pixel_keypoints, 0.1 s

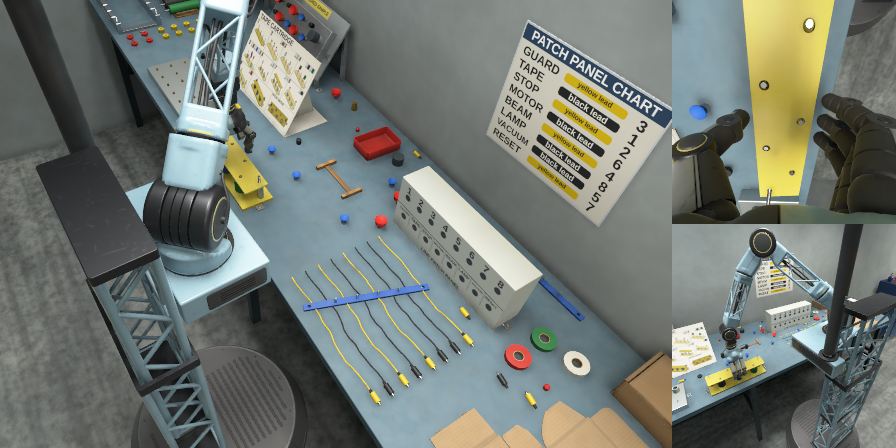R -345 -233 1683, -6 66 75, -85 37 -38, 93, tips 0 -60 176, 30 57 178, 0 57 178, -30 57 178. Base. Camera 1228, 6 -65 -76

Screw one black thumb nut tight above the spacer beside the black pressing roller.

R392342490412378492377395489t500500500i500500500m500500500r500500500 B500500500
